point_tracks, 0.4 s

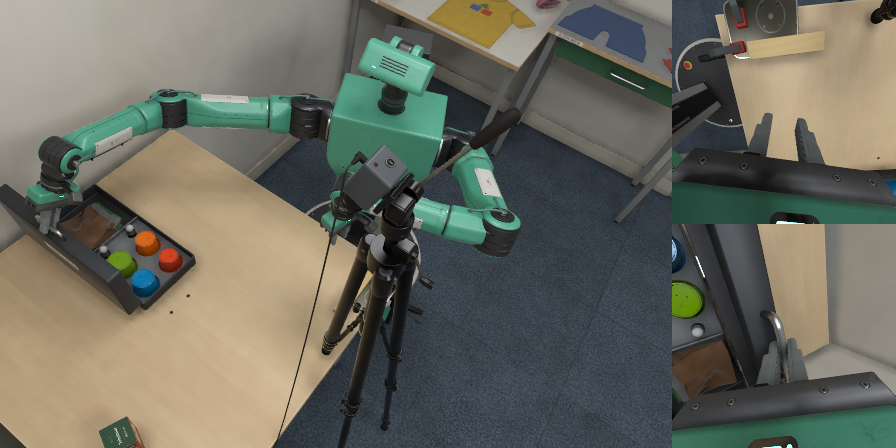R -727 8 1304, -38 82 43, -44 25 -87, 10. L 6 36 1446, -10 57 82, -76 48 -43, 30. Base. Camera 1418, 11 -58 -81
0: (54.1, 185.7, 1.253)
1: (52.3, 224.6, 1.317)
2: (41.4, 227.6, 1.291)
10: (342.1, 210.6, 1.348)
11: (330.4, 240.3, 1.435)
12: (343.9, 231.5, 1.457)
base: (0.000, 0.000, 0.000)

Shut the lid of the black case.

0: (67.0, 175.6, 1.270)
1: (64.0, 214.4, 1.333)
2: (55.0, 216.9, 1.311)
10: (342.1, 210.6, 1.348)
11: (330.4, 240.2, 1.435)
12: (343.9, 231.4, 1.457)
